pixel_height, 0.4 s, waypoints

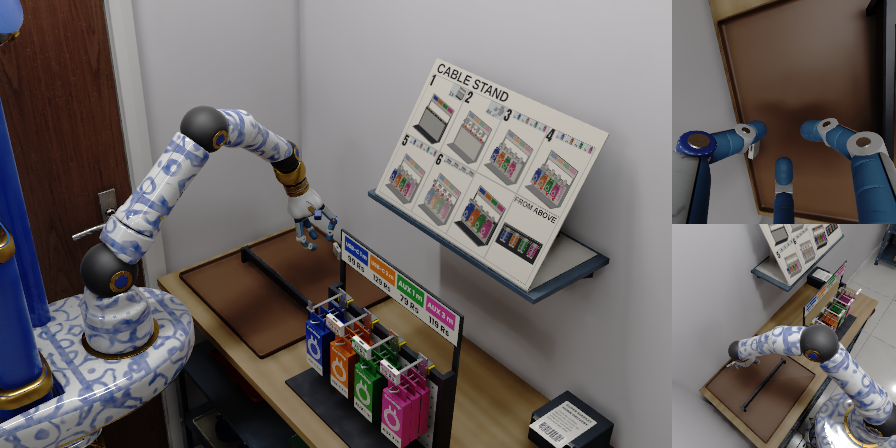R -39 1161 1743, 32 95 1, -95 32 6, 37, tips 0 -27 146, 23 13 147, -23 13 146. Base. Camera 1290, 0 54 84, 100 0 0

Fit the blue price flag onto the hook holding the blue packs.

R330241054498459491501t500500500i500500500m500500500
